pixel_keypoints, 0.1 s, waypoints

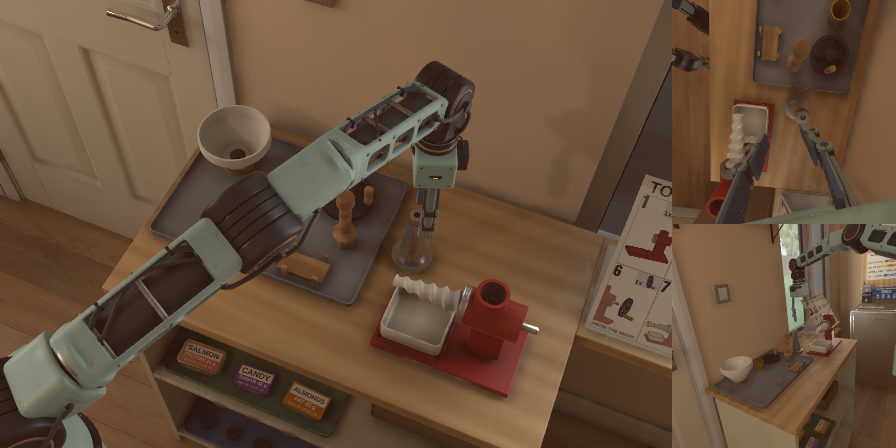R 147 -20 1387, 0 57 82, 3 -82 57, 55. Base. Camera 1346, 0 -56 -83

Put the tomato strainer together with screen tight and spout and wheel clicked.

R585393529584487527576434526 B500500500
